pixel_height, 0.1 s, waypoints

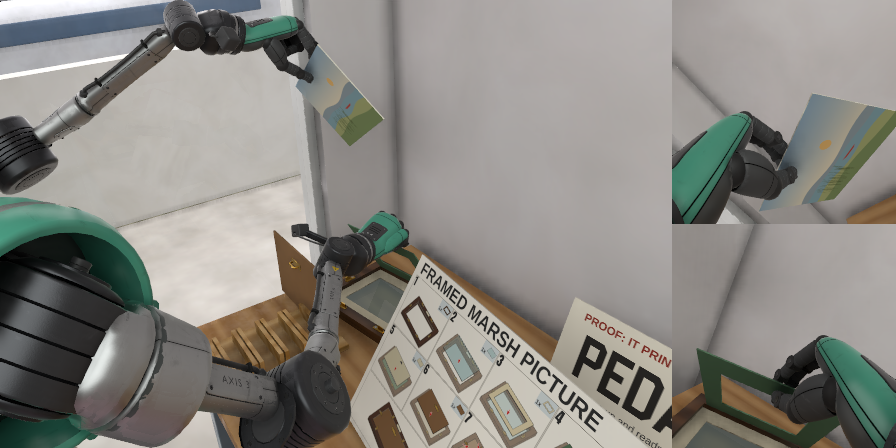R 57 556 960, 25 75 61, 60 -61 51, 0, tips 15 39 124, 24 51 125, 6 50 125, -10 43 56, -22 42 51. L -60 210 966, 48 83 30, -72 56 -40, 0, tips 16 -38 124, 25 -51 125, 8 -50 124, -10 -43 56, -22 -42 51. Base. Camera 714, -4 46 89, 100 8 0

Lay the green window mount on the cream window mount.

R388247148499498499500t501515494i498493497m499492495r500500500l500500500 L310071504t501485494i498507498m497509495r500500500l501501501 B500501500
